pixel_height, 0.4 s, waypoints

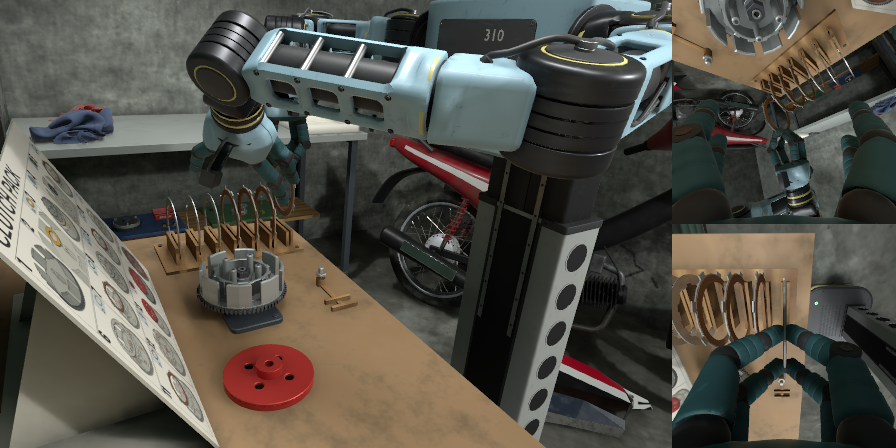R -89 225 876, 0 100 -1, 87 0 49, 0, tips 19 -5 130, 19 7 131, -19 7 131, -19 -6 131. L -118 182 639, -8 71 70, -95 -27 16, 112, tips 18 66 131, 19 -66 131, -19 -66 131, -19 66 131. Base. Camera 391, 2 37 93, 100 -6 0

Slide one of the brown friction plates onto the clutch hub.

R289142215488480507501t500522486i500467475m500468476r500532476 L243171208500500500500i500500500m500500500r500500500 B500500500
